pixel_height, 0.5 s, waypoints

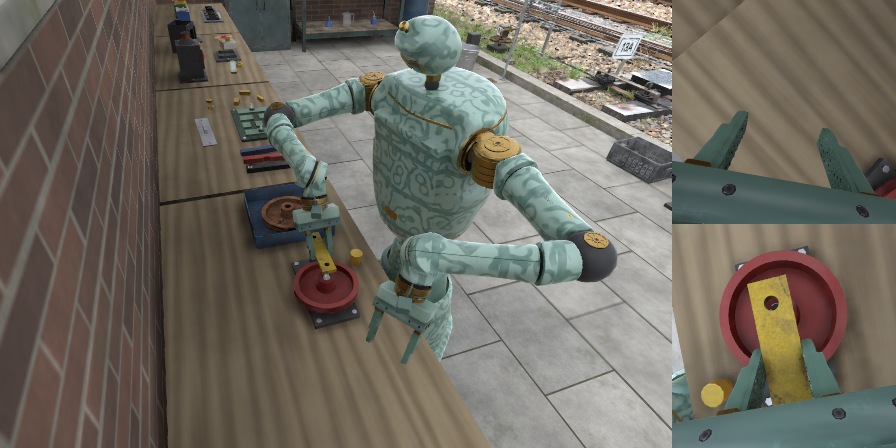R -12 733 788, 14 92 -38, -94 0 -33, 36. L 133 710 493, -26 90 -35, -80 0 60, 72. Base. Camera 842, 2 63 78, 100 -4 0

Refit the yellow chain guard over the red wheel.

R319253104500500500490 L387345133 B500500500
